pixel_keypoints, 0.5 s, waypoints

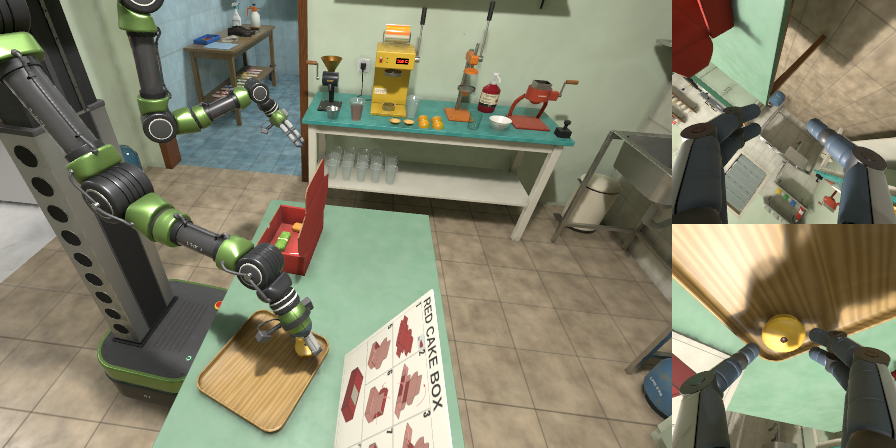R -70 269 809, 16 68 72, -62 -50 61, 54, tips 0 -36 145, 12 35 146, -12 35 146. L -142 -310 1330, 65 75 12, -8 -9 99, 51, tips 0 35 145, 12 -34 147, -12 -33 146. Base. Camera 1534, 4 -79 -61

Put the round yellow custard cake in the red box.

R456643516479697513459660517t500499500i500500500m500501500 L441340500462379504462375496t500500500i500500500m500500500 B500500500
